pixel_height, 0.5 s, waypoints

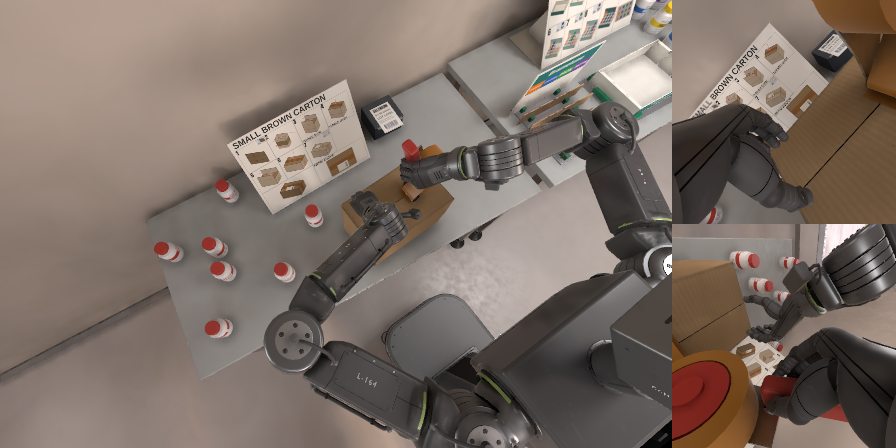R 130 661 354, -27 67 69, -84 19 -51, 16, tips 9 20 104, 18 48 105, 3 50 104, -10 51 103, -23 52 92. L 30 800 302, 0 100 0, 40 0 -92, 57, tips 13 -4 104, 17 -74 106, 3 -74 105, -11 -74 102, -23 -74 92. Base. Camera 1061, -7 95 32, 100 8 0

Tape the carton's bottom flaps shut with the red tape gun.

R392183395500500499485t513541480i499488495m501493497r500494498l501495499 L339230324500500500491t500495500i500504500m500505500r500504499l500503500 B500500500
